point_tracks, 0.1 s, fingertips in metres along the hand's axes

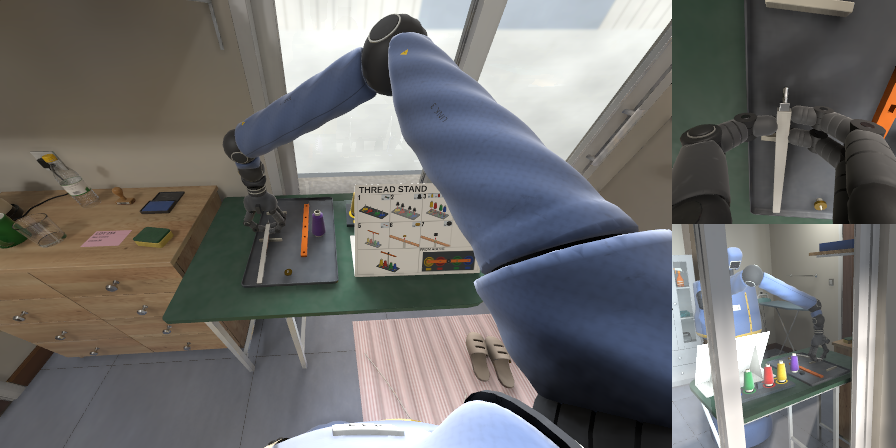R -263 25 871, 0 74 67, 100 -6 7, 12, tips 0 -18 158, 15 16 160, -15 16 160. Base. Camera 637, 0 -73 -68
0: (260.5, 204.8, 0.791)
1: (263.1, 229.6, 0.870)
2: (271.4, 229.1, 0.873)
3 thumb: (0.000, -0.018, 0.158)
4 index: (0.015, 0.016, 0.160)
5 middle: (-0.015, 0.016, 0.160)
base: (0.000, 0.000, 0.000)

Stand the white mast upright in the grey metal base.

0: (258.8, 200.3, 0.772)
1: (263.2, 226.0, 0.852)
2: (268.6, 225.6, 0.853)
3 thumb: (0.000, -0.014, 0.156)
4 index: (0.015, 0.011, 0.158)
5 middle: (-0.015, 0.010, 0.158)
